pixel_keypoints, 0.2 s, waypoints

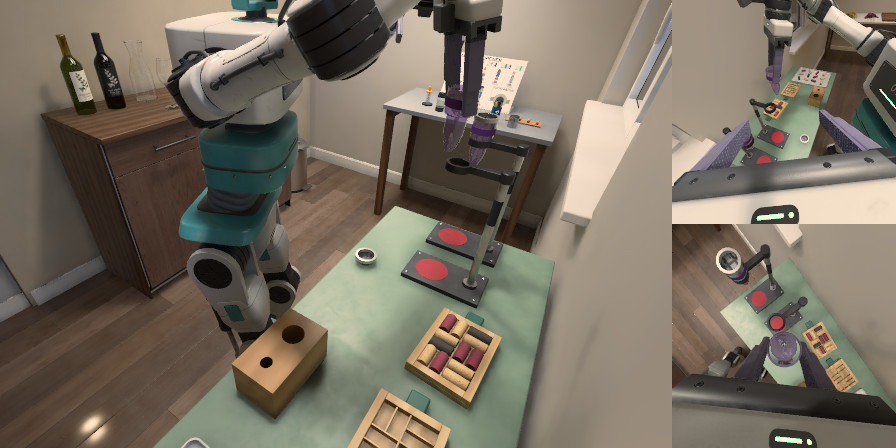R 221 -214 634, 16 78 60, 20 57 -80, 54. L 212 -420 811, -8 93 -37, -100 -10 -2, 128. Base. Camera 1390, 5 -82 -57

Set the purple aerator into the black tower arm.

R641216558628315544646330561 L591167500 B499500500
